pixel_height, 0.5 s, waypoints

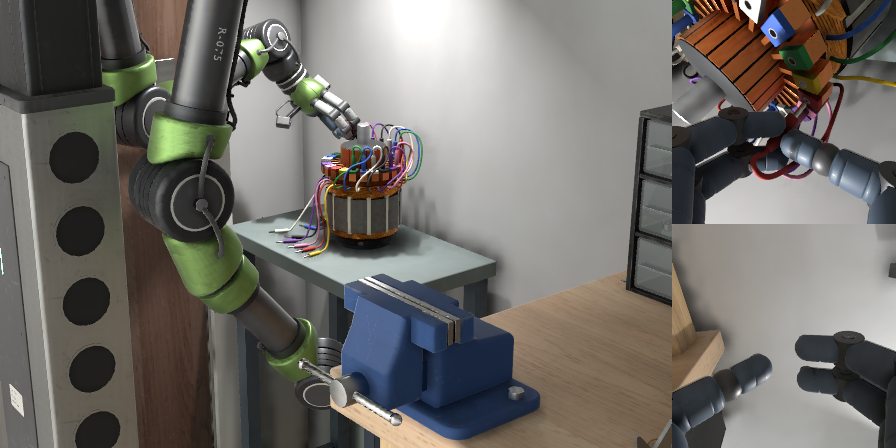R 192 673 1459, 77 0 64, -64 -1 77, 14, tips 0 -16 130, 12 15 131, -12 15 131. L 31 494 1978, 73 55 -42, 2 59 81, 0, tips 0 7 129, 12 -8 132, -12 -4 130. Base. Camera 672, 0 32 95, 100 1 0

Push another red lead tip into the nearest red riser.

R474345000t500500500i500500500m500500500 L355135178499496498500t500496498i500505497m500501499 B500500500
